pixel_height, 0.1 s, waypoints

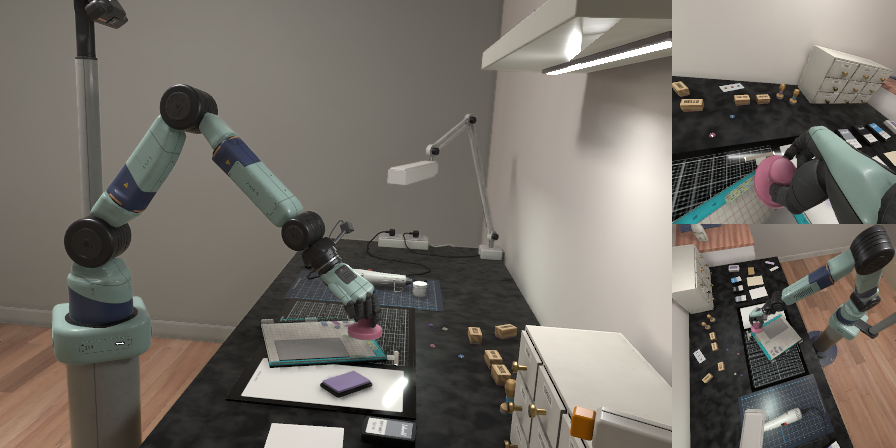R 82 455 1206, 25 94 24, 71 -1 -70, 17, tips 15 24 124, 15 68 125, 6 45 63, -10 43 55, -22 42 51. Camera 551, 1 20 98, 100 -4 0

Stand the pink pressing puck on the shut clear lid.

R322314089501500502485t501517496i503483495m500499501r500500500l500500500
